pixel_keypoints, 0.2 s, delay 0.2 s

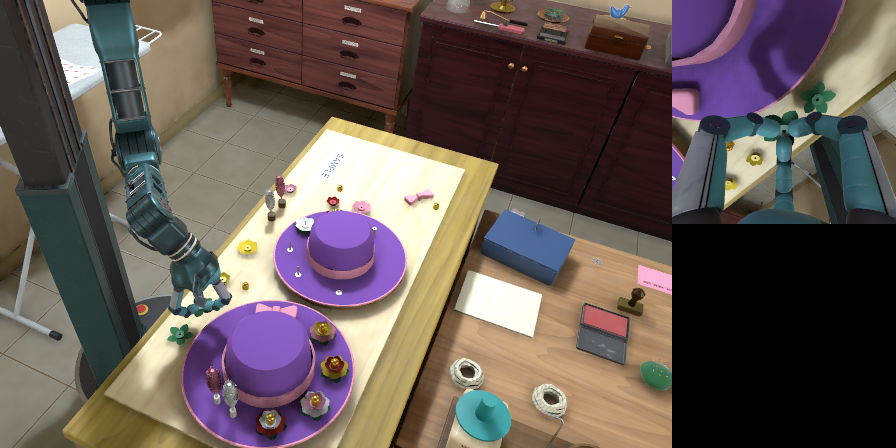R -277 170 1174, -5 74 67, -98 -18 12, 12, tips 0 -14 136, 13 7 136, -12 7 137. Base. Camera 1001, 5 -73 -68

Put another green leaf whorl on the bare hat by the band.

R390519535399579536390581531t500505497i493496495m507496495 B500500500
